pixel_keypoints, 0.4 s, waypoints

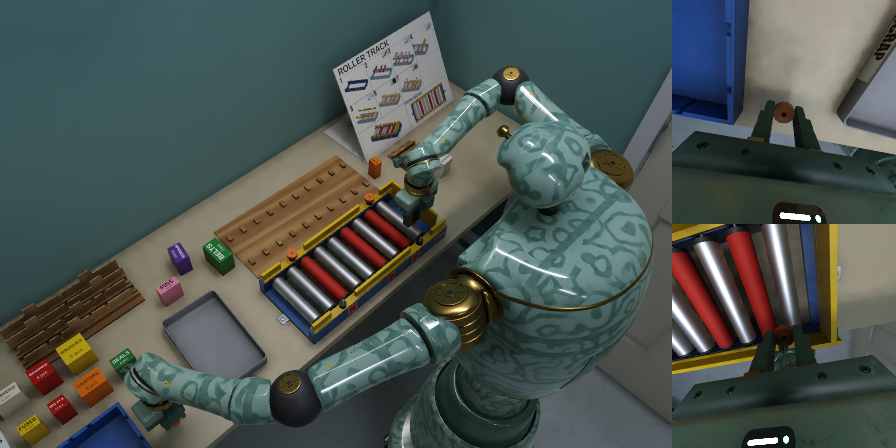R 195 -14 1510, -1 61 79, 73 -54 43, 25. L -343 411 1238, -2 62 78, 73 -53 44, 26. Base. Camera 2134, 1 -62 -79

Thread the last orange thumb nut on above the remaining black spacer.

R580444501571493504577487497 L331701474348734472339743481 B500500500
